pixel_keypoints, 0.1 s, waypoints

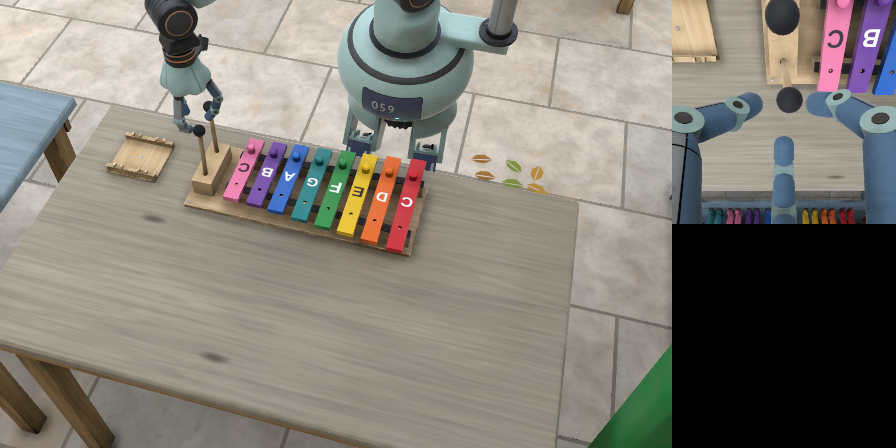R -285 -215 1432, 0 60 80, 70 58 -43, 39, tips 0 -28 147, 24 14 147, -24 14 147. Base. Camera 1235, 0 -60 -80

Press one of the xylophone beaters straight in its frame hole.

R347267497349327497366347498t500501500i500499500m500500500 B500500500
